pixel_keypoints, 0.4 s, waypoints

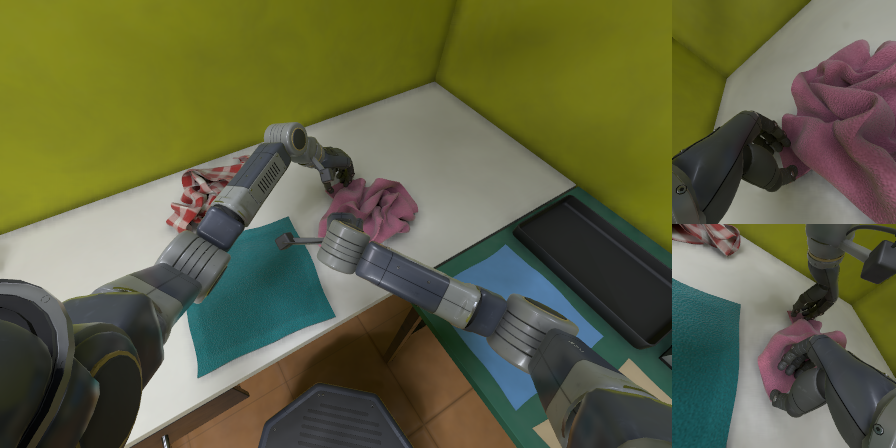R 1 52 711, 0 54 84, 4 -84 54, 30, tips 15 24 124, 21 69 125, 4 70 125, -13 70 122, -28 72 109. L 5 -103 819, 3 55 83, -81 50 -31, 28, tips 15 -25 125, 21 -68 126, 4 -69 125, -13 -69 121, -27 -71 109. Base. Head 10 55. Camera 1409, 0 -57 -82

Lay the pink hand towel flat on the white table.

R500490504499543508500522498t501510498i500495499m500497499r500495500l500495500 L500392503495448504507437501t501499500i500500500m500501499r500500500l500501500 B500500500 E500500
